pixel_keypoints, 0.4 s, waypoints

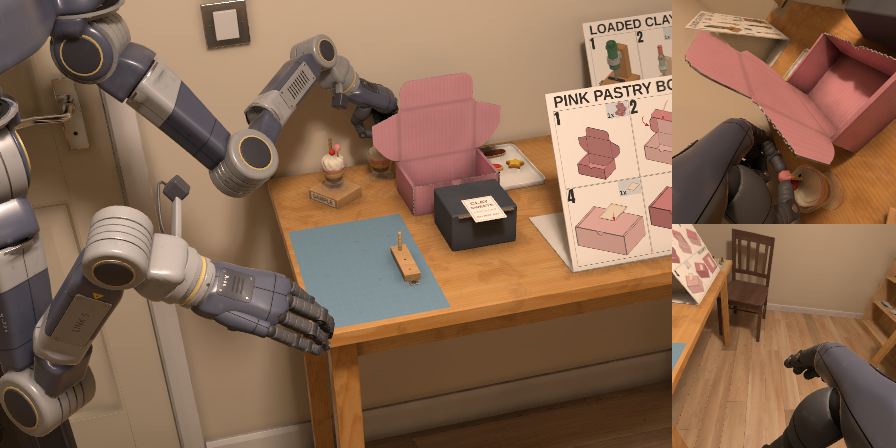R -69 121 1040, 22 54 81, 97 -3 -24, 96, tips 15 -12 123, 21 106 124, 4 106 125, -13 107 122, -28 104 102. L 88 -175 1729, 8 71 70, -98 18 -8, 2, tips 18 -34 106, 18 -58 108, 6 -43 69, -10 -41 61, -21 -40 55. Base. Camera 828, -7 -86 -51

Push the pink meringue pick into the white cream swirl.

R413574500 L547295505542369504550368504t500498499i500503499m500500501r500500501l500500500 B500500500
